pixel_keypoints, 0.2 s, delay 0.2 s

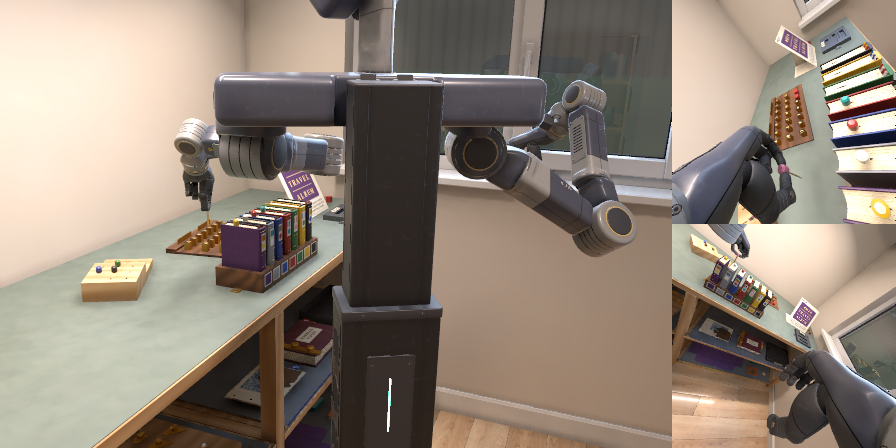R 431 -107 1488, -4 91 40, -72 -30 62, 50, tips 15 14 124, 21 79 125, 4 79 125, -13 80 122, -27 82 109. L -331 -33 1606, -3 96 29, 10 29 -95, 3, tips 18 -34 106, 18 -58 108, 6 -45 63, -10 -42 56, -22 -42 51. Base. Camera 590, 2 -96 -28

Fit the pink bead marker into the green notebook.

R688358500694437498666424501t500500500i500501500m500500500r500500500l500500500 L403386526404454529403453523t500494497i501506497m500500500r500500500l500500500 B500500500
